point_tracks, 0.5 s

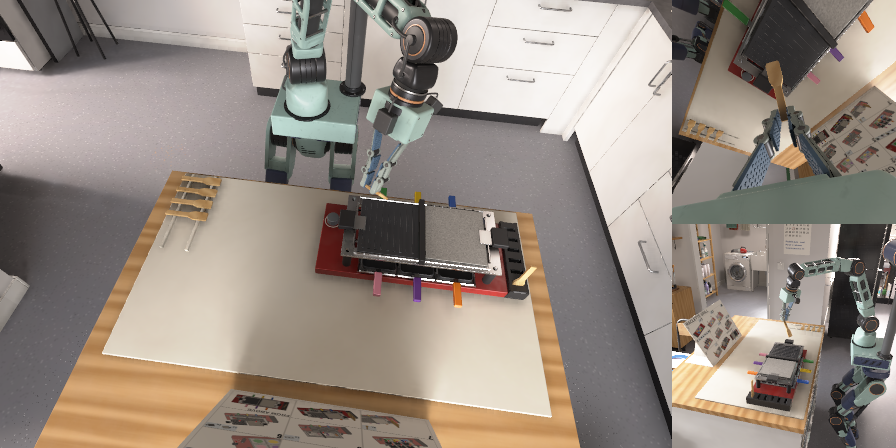R 75 -89 794, -25 71 66, 71 60 -37, 13. Base. Camera 892, 4 -57 -82
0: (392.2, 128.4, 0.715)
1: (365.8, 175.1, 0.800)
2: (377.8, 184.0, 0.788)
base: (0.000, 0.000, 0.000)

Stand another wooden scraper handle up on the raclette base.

0: (477.8, 120.7, 0.711)
1: (443.7, 177.1, 0.766)
2: (456.7, 182.6, 0.759)
